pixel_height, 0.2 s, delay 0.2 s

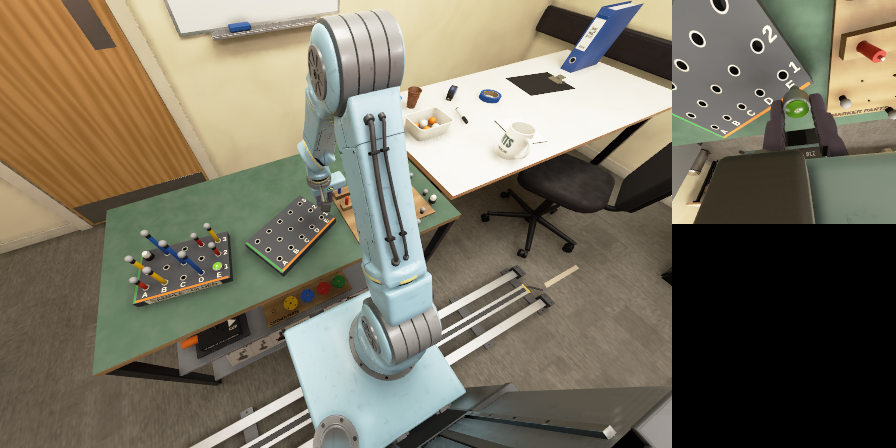R -48 590 507, 0 100 1, 90 -1 44, 26. Camera 698, 0 81 58, 100 0 0

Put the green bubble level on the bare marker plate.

R316208081500500500474
